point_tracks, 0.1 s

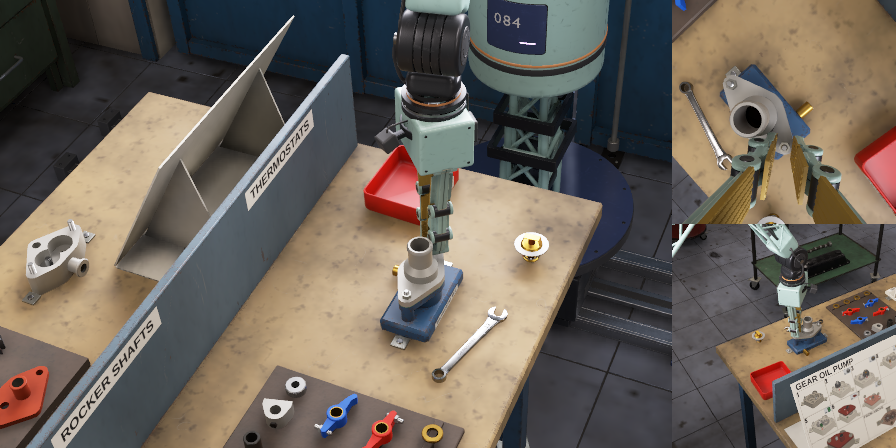R 150 16 1710, 6 76 64, -25 -61 75, 20. Camera 1296, -9 -72 -68
0: (433.0, 171.2, 1.633)
1: (437.6, 241.7, 1.695)
2: (429.1, 225.3, 1.725)

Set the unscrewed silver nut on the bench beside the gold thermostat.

0: (433.4, 170.3, 1.634)
1: (433.1, 241.6, 1.695)
2: (434.0, 224.5, 1.726)
